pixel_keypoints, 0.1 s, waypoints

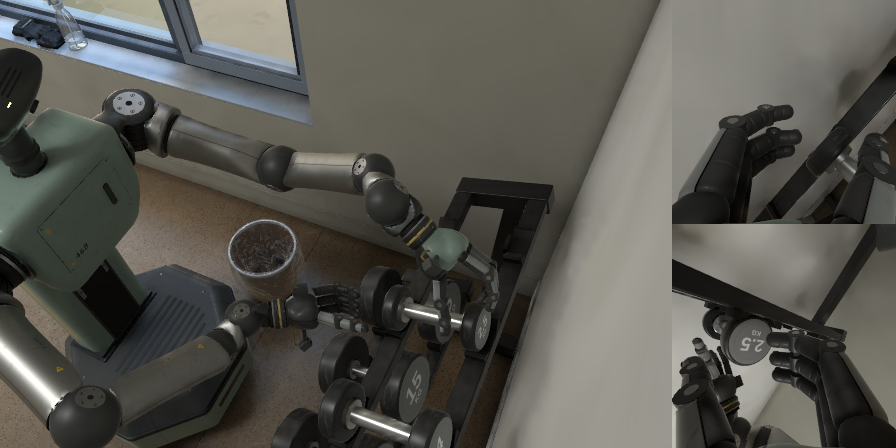R 46 162 1149, 99 -11 11, -15 -33 93, 72, tips 0 -98 131, 23 -8 133, 0 -8 133, -23 -8 133. L 254 125 923, 72 69 -5, -60 66 45, 70, tips 0 99 130, 23 1 140, 0 11 129, -23 7 135. Camera 1740, -7 -60 -80

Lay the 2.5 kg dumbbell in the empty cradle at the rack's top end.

R467624493530628496521599492t500500500i500500500m500500500r500500500 L600545504635642503671597505t500499501i500500499m500500500r500500500
